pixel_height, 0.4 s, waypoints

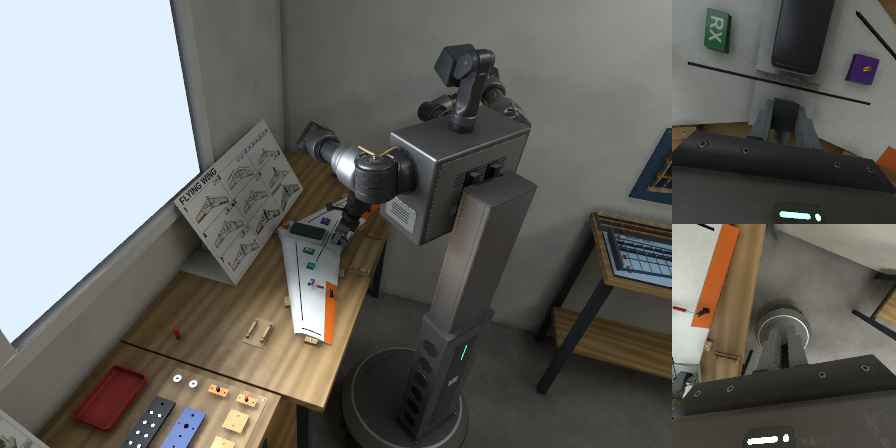R 390 946 1497, 0 100 0, 98 0 22, 12. L 50 1069 1259, -34 93 12, 31 0 95, 29. Base. Camera 1116, 3 62 78, 100 -4 0

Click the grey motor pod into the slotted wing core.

R420179171 L335239037500500500471
